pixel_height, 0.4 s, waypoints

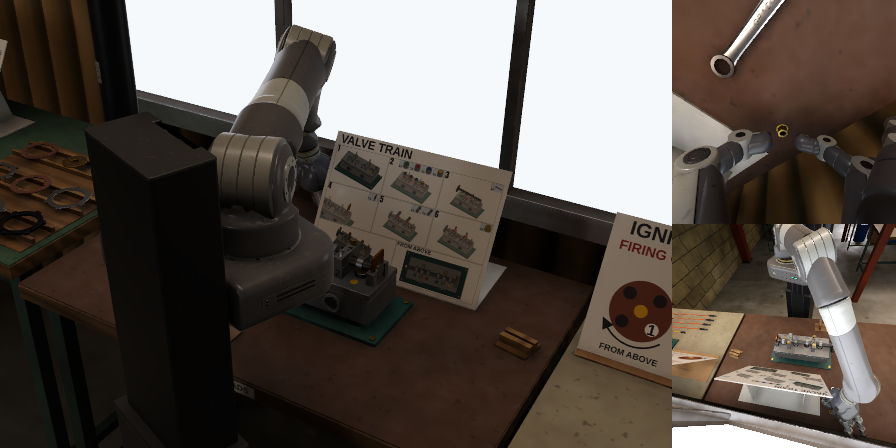R -31 1055 1853, 19 97 14, -28 -9 96, 26, tips 0 -26 158, 30 125 157, 0 23 160, -30 122 160. Base. Camera 1078, 0 51 86, 100 0 0

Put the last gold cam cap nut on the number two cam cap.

R323217006500500500499t500500500i500500500m500500500r500504496 B500500500
